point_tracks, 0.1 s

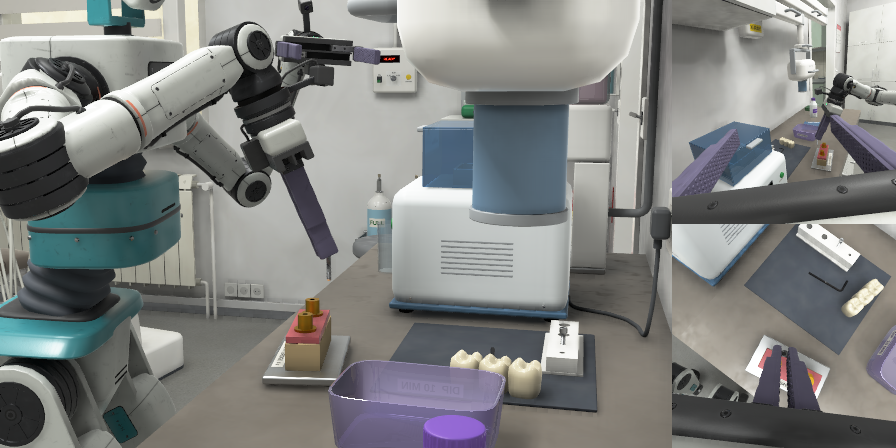R -15 27 1106, 38 89 24, 23 16 -96, 9. L 1 -290 1509, 28 23 -93, -96 -1 -28, 128. Base. Camera 1203, -1 -99 -17
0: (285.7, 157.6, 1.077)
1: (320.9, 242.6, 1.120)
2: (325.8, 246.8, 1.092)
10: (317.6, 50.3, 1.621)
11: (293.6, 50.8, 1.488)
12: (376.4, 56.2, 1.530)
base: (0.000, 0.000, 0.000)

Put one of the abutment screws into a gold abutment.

0: (271.4, 167.8, 1.084)
1: (306.3, 252.6, 1.124)
2: (310.0, 255.7, 1.105)
10: (317.6, 50.2, 1.621)
11: (293.7, 50.8, 1.488)
12: (376.5, 56.2, 1.531)
